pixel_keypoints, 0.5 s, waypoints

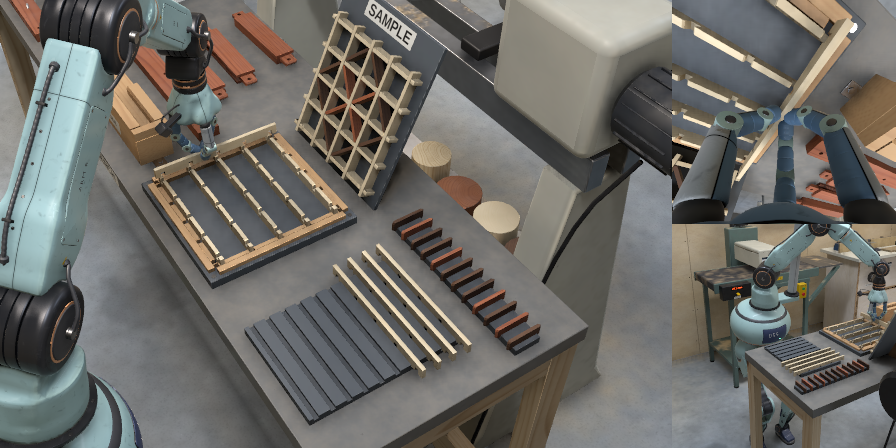R -248 -137 1586, 2 69 72, -54 -60 59, 2, tips 0 -12 145, 5 5 144, -5 5 143. Base. Camera 1092, -1 -70 -71

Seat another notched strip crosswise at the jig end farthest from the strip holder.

R355316504370403499361385507t500523484i475483477m525483478 B500500500
